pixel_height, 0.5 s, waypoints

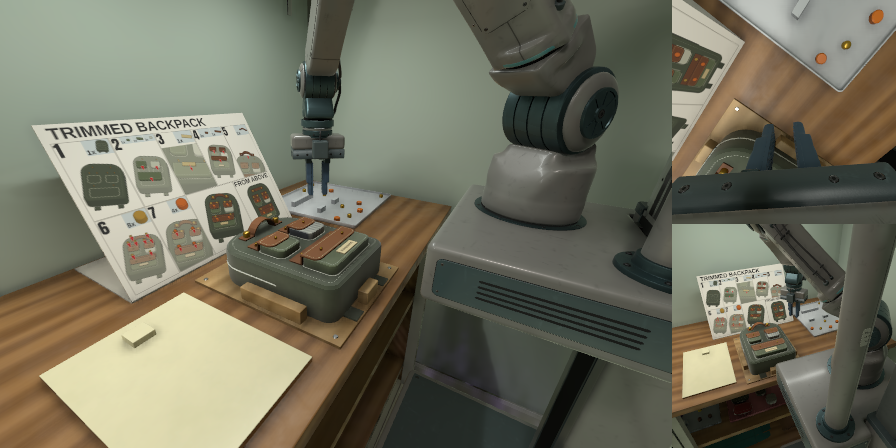R -37 207 668, 0 100 0, 97 0 22, 21. Base. Camera 324, 1 40 92, 100 -3 0

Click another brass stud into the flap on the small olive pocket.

R349200049500446500500
